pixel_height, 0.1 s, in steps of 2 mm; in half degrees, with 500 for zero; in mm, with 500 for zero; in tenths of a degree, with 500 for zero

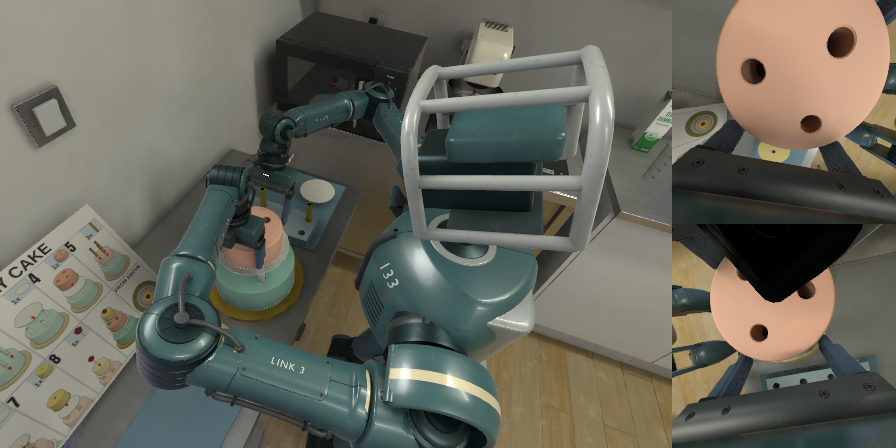R -108 628 608, -13 94 -33, -95 -2 31, 91. L -148 638 486, -2 100 1, 95 2 -31, 91. Base. Camera 1642, 8 73 68, 99 -10 0

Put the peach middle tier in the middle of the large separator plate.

R262214506499500502498 L239253501501501500499 B500500500
